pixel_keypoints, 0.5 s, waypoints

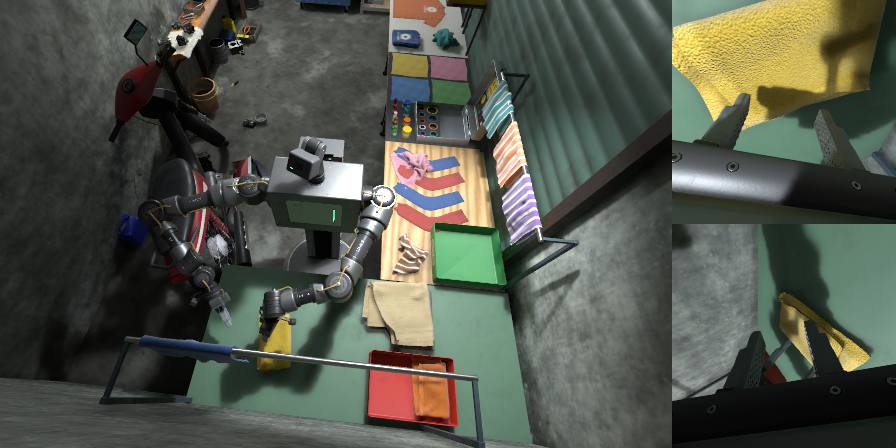R -434 395 1284, 40 90 17, -31 -4 95, 42. L -279 454 1341, -20 67 71, -34 63 -70, 68. Base. Camera 2278, 2 -48 -88

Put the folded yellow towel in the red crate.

R366603492372650469381640483 L437623518436656526436622522 B500500500
